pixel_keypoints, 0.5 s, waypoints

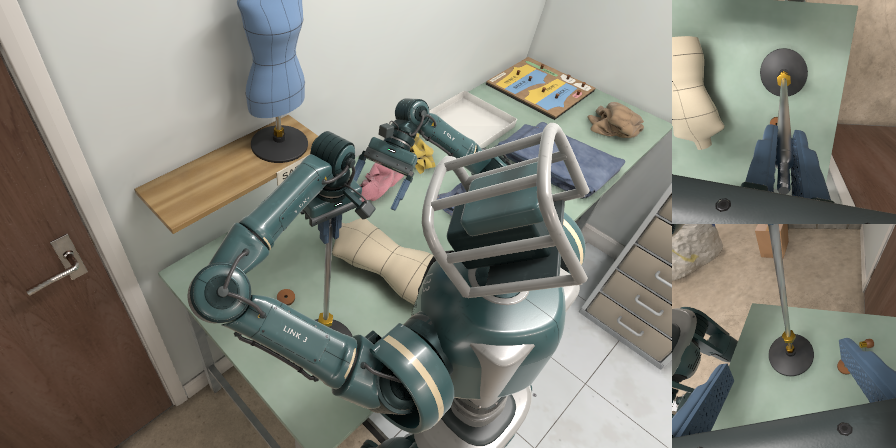R 85 -66 1144, -43 90 2, -88 -42 23, 100. L -13 21 1005, -4 68 73, -84 38 -39, 14. Base. Camera 1201, 4 -68 -74

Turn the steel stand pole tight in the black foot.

R558385500 L494450502487514509497516494 B500500500
